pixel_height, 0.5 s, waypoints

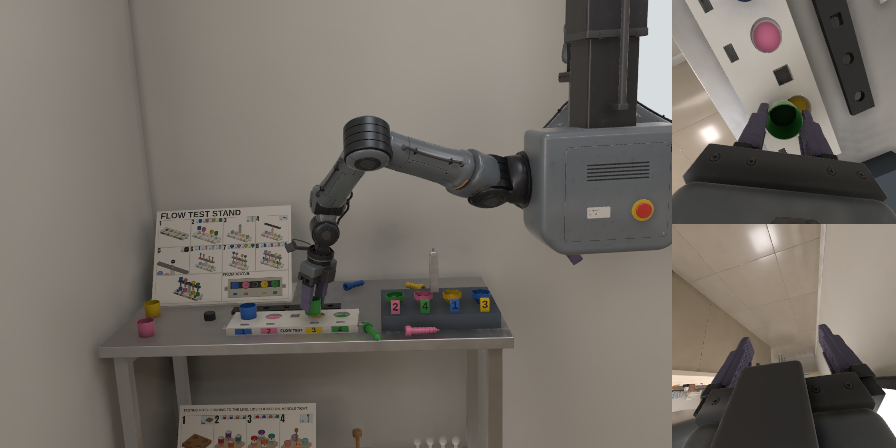R 607 460 1666, 57 81 -10, 16 0 99, 94. L -91 541 1606, -21 97 16, 62 1 78, 44. Camera 606, -1 20 98, 100 5 0

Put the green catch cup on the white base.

R571252146500500500500 L339300060500521499494
